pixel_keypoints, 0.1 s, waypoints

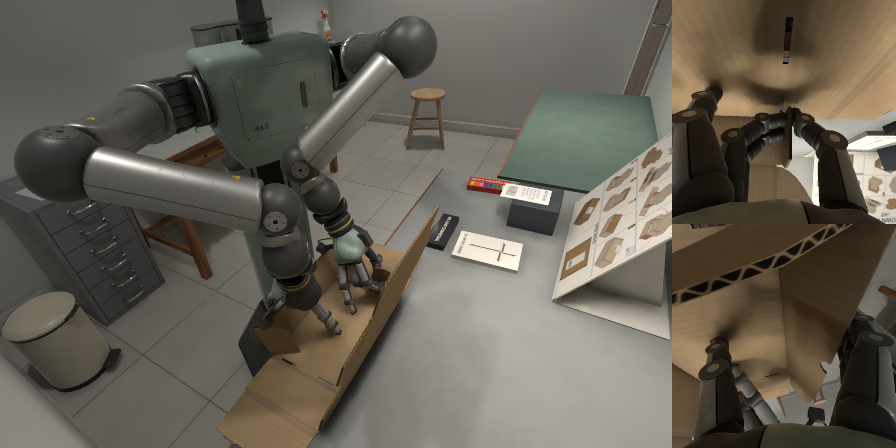R -66 179 753, 5 58 82, -85 -40 34, 126, tips 0 -77 145, 23 74 147, 0 74 147, -23 74 147. L 88 132 800, 50 81 30, 52 -56 65, 0, tips 0 12 147, 23 -75 146, 0 -3 138, -23 -3 141. Base. Camera 1388, -9 -81 -58

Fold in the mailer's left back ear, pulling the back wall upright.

R462597504496659510442607501t500496498i500500501m500500501r500500500 L528517454545579484541588484t500489491i500501501m500507497r500512493 B500500500
